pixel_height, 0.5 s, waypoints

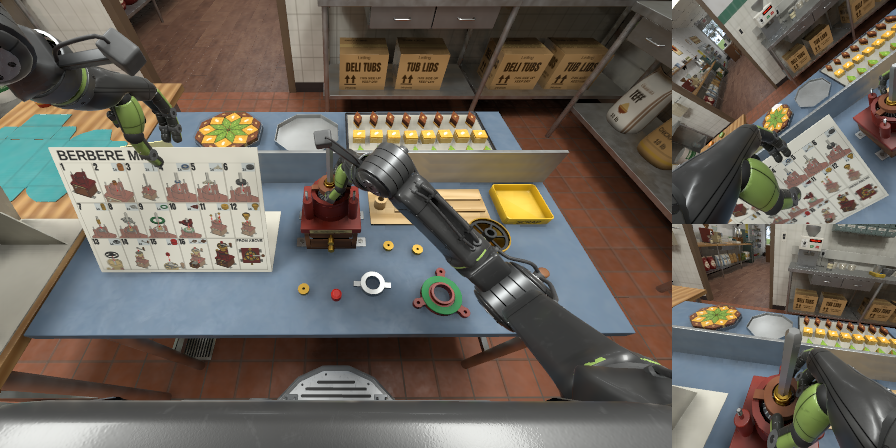R -13 444 424, -49 87 10, 20 0 98, 34, tips 15 13 111, 15 80 111, 6 45 63, -10 42 56, -22 42 51. L -273 275 347, 0 100 0, 0 0 -100, 42, tips 15 -18 125, 24 -75 126, 6 -75 125, -9 -40 66, -21 -39 60. Base. Head 0 54. Camera 617, 0 81 58, 100 0 0

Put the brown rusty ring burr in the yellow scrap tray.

R329158248500500500485t502511498i501490498m500499501r500500500l500500500 L162145342t500499500i500500500m500500500r500500500l500500500 B500500500
